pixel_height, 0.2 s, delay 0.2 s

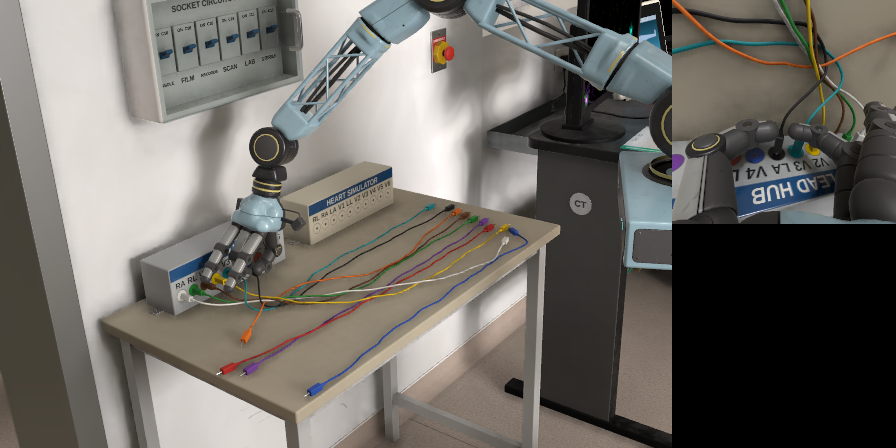R -224 765 1589, -25 95 -17, -51 -28 -82, 10, tips 0 -19 158, 30 109 169, 0 15 160, -30 110 169. Base. Camera 799, -2 38 92, 100 6 0

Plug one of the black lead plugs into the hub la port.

R250273035500500500490t500508501i500516488m500492501r500515488 B500500500
